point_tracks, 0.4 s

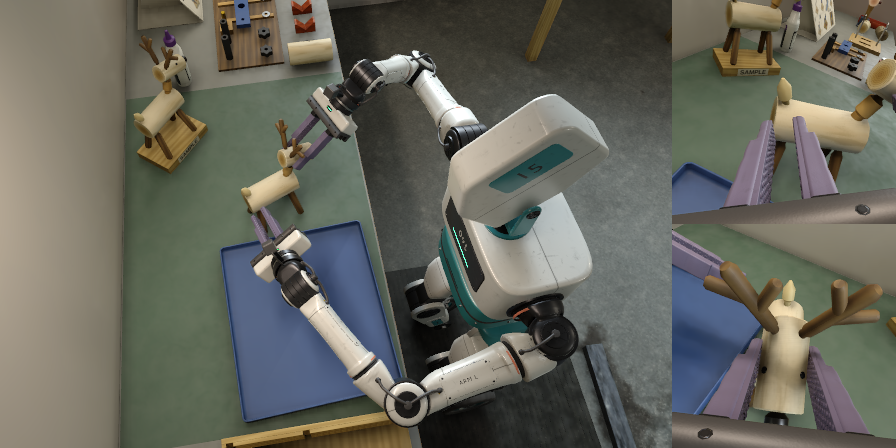R -104 -162 1336, -67 66 34, -54 -75 39, 43. L -176 -17 1300, -40 -58 71, 75 -66 -11, 19. Base. Camera 1324, -1 -45 -89
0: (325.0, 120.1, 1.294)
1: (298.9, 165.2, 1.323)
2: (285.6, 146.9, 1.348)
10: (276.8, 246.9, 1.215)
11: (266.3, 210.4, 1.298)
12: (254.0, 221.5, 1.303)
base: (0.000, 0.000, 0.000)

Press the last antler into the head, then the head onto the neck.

0: (323.8, 122.7, 1.300)
1: (297.8, 166.5, 1.334)
2: (286.6, 151.2, 1.355)
10: (275.6, 246.7, 1.215)
11: (265.4, 210.4, 1.299)
12: (253.2, 221.5, 1.304)
